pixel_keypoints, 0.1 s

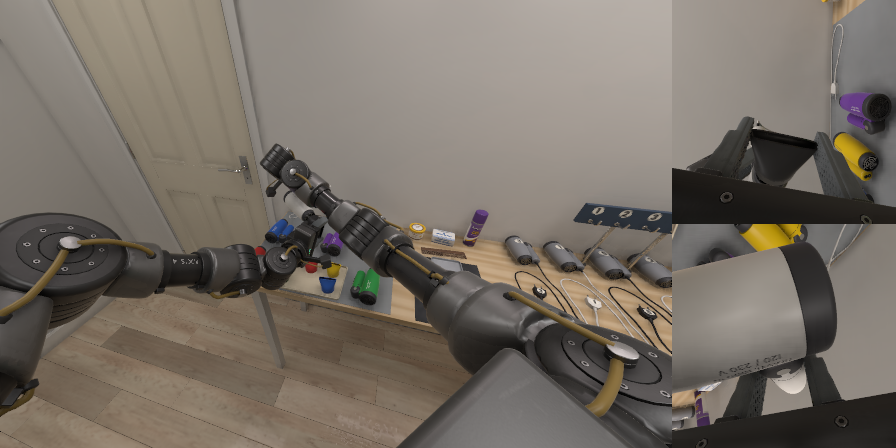R -87 -106 790, 33 29 90, -64 -63 44, 34. L -43 17 661, 43 -38 82, -27 81 52, 58. Camera 644, 0 -81 -58

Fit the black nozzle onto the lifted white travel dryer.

R458429498476457508473452489 L460532508481517503486490511
